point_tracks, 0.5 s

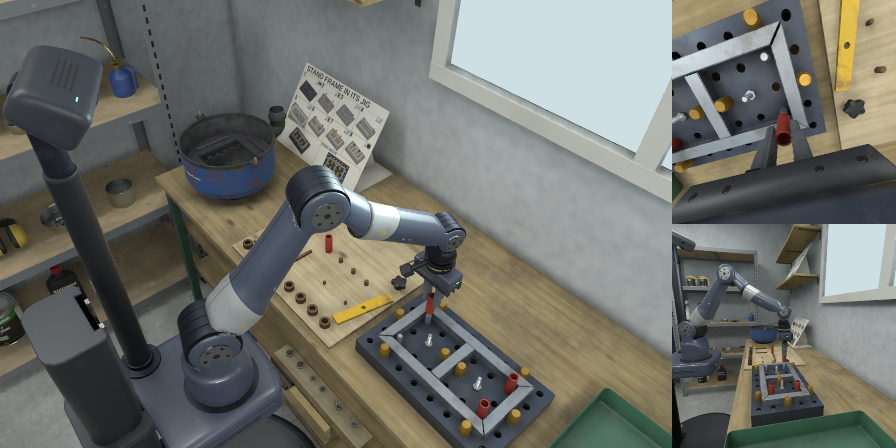R 231 180 1320, -1 73 68, -63 -53 56, 20. Base. Camera 1169, 1 -73 -68
0: (437.7, 263.8, 1.238)
1: (437.2, 302.7, 1.309)
2: (424.9, 292.6, 1.331)
base: (0.000, 0.000, 0.000)

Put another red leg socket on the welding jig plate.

0: (436.1, 271.9, 1.257)
1: (432.6, 307.4, 1.333)
2: (426.6, 302.2, 1.345)
